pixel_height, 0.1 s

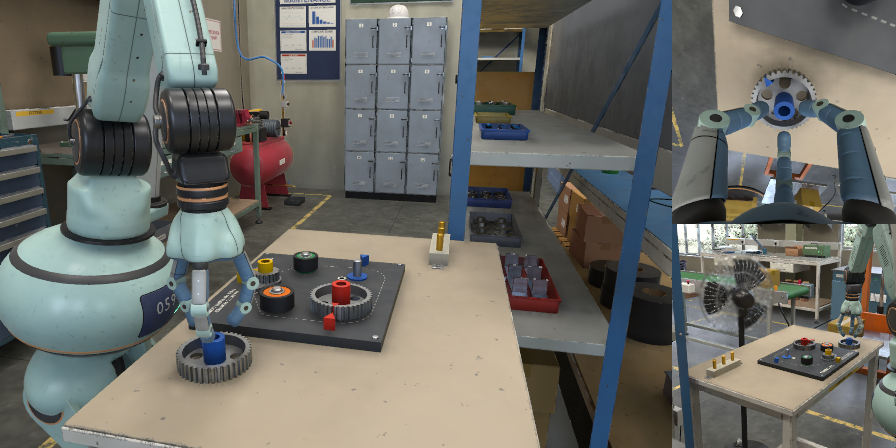R -157 297 600, 0 100 0, 88 0 -47, 40, tips 0 -28 147, 25 14 147, -24 14 146. Base. Camera 359, 0 27 96, 100 0 0

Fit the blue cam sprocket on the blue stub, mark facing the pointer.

R211322059500500500501t500500500i500500500m500500500 B500500500
